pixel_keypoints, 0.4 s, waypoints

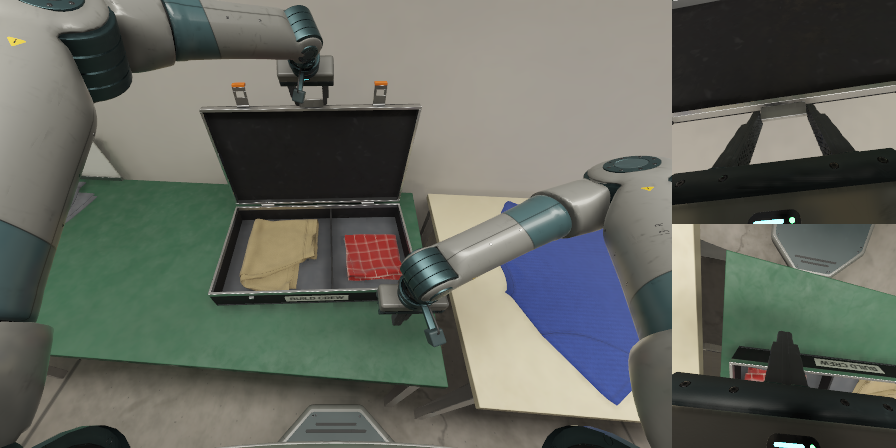R 149 234 627, 0 59 81, -100 1 -1, 0. L -73 -361 740, -2 -3 100, -100 2 -2, 70. Base. Head 0 49. Camera 808, 0 -66 -75

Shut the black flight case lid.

R571615500563640500555640500 L468301415458335429488335429 B500500500
